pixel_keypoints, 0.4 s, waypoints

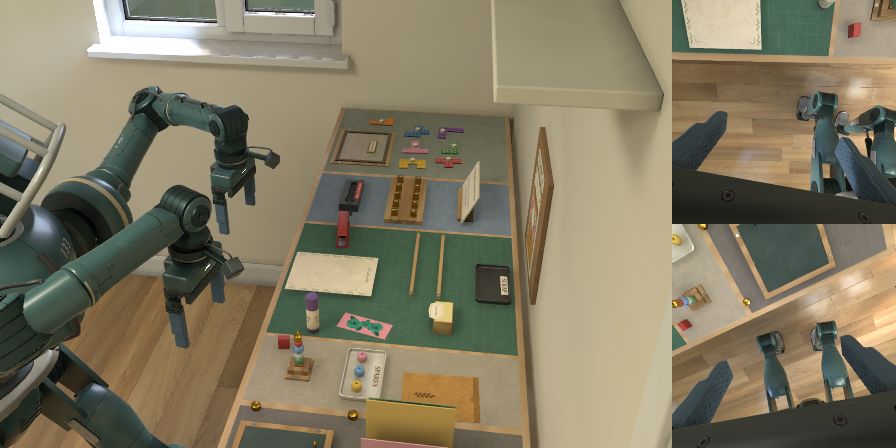R -222 153 1279, 2 84 54, -35 51 -78, 110. L -207 -22 1642, 2 84 54, -35 51 -78, 110. Base. Camera 1104, -2 -84 -54

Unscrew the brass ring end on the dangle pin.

R356548500 L396408500 B543559498
